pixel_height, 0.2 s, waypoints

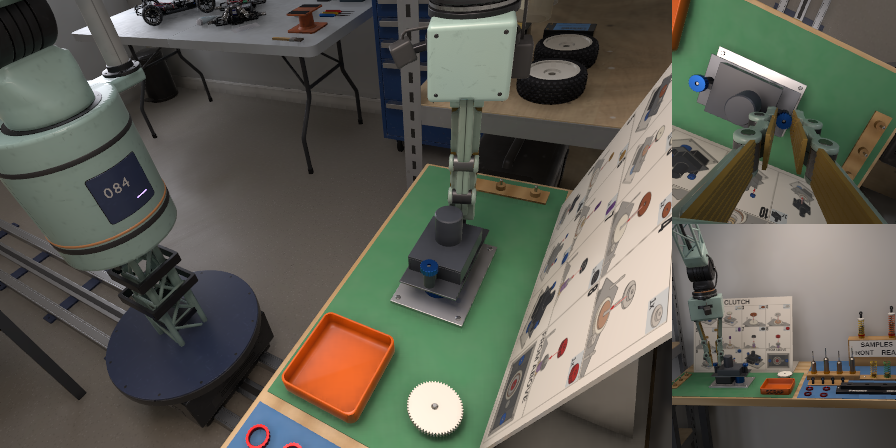R 117 377 469, -1 100 -3, 26 3 96, 19. Camera 475, -10 65 76, 99 15 0

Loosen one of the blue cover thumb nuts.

R461196098501459502492
